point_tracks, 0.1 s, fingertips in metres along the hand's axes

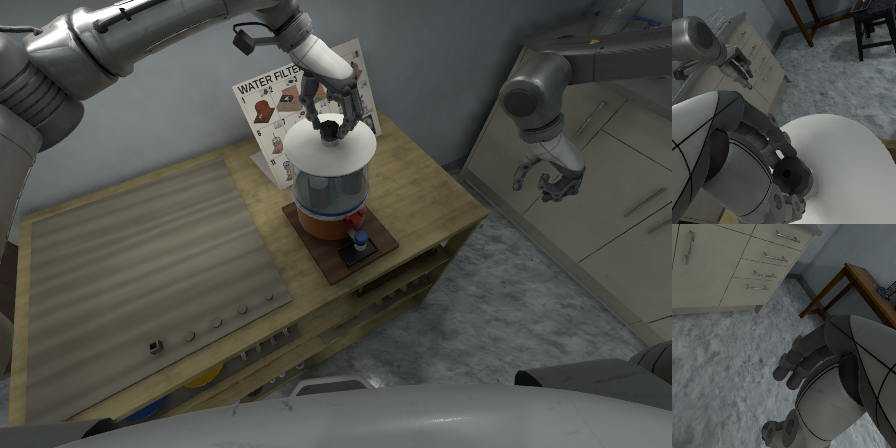R 418 -75 611, 0 57 82, 91 34 -24, 42, tips 14 22 134, 26 79 135, 7 80 135, -11 44 71. L -12 -188 554, -1 58 82, -96 -25 16, 34, tips 14 -24 134, 26 -75 136, 6 -74 134, -11 -45 63. Base. Head -6 55. Camera 668, 0 -56 -83
0: (570.7, 142.6, 0.512)
1: (517.2, 183.2, 0.618)
2: (548.5, 192.3, 0.604)
3 thumb: (0.014, 0.022, 0.134)
4 index: (0.026, 0.079, 0.135)
5 middle: (0.007, 0.080, 0.135)
6 ring: (-0.011, 0.044, 0.071)
10: (328.8, 60.5, 0.456)
11: (315.6, 122.5, 0.559)
12: (342.6, 128.0, 0.550)
13 thumb: (0.014, -0.024, 0.134)
14 index: (0.026, -0.075, 0.136)
15 middle: (0.006, -0.074, 0.134)
16 ring: (-0.011, -0.045, 0.063)
base: (0.000, 0.000, 0.000)
head: (-0.100, 0.969)

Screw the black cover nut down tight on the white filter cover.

0: (570.5, 142.5, 0.511)
1: (516.9, 183.2, 0.617)
2: (548.4, 192.4, 0.602)
3 thumb: (0.014, 0.021, 0.134)
5 middle: (0.006, 0.080, 0.135)
10: (326.5, 60.5, 0.455)
11: (311.6, 127.0, 0.551)
12: (344.2, 123.8, 0.556)
13 thumb: (0.014, -0.021, 0.134)
14 index: (0.025, -0.082, 0.135)
15 middle: (0.006, -0.079, 0.134)
16 ring: (-0.011, -0.044, 0.066)
head: (-0.100, 0.967)
